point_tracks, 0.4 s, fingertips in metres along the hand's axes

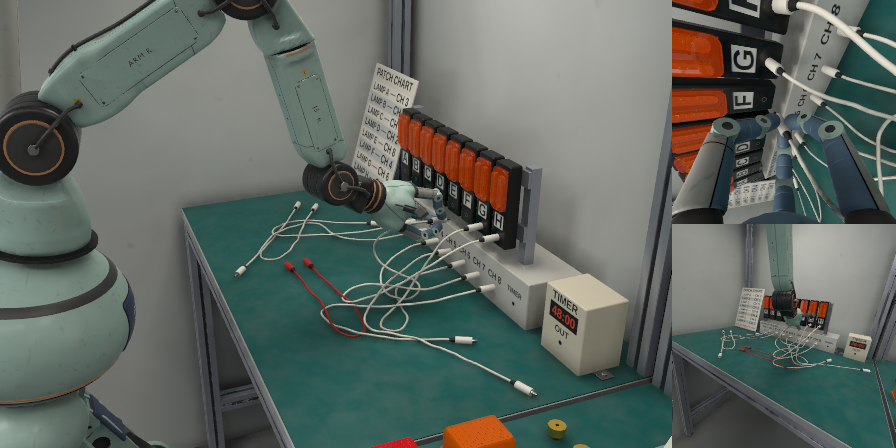R 186 -6 1378, 78 27 56, -55 72 42, 6, tips 0 -14 143, 8 5 145, -9 6 146. Base. Camera 681, -2 -92 -40
0: (387.1, 201.8, 1.310)
1: (439.0, 214.8, 1.372)
2: (430.5, 225.0, 1.383)
3 thumb: (0.000, -0.014, 0.143)
4 index: (0.008, 0.005, 0.145)
5 middle: (-0.009, 0.006, 0.146)
base: (0.000, 0.000, 0.000)

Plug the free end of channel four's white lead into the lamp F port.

0: (391.3, 204.4, 1.319)
1: (444.8, 212.0, 1.380)
2: (433.6, 227.3, 1.395)
3 thumb: (0.000, 0.003, 0.134)
4 index: (-0.022, -0.008, 0.122)
5 middle: (0.022, -0.009, 0.120)
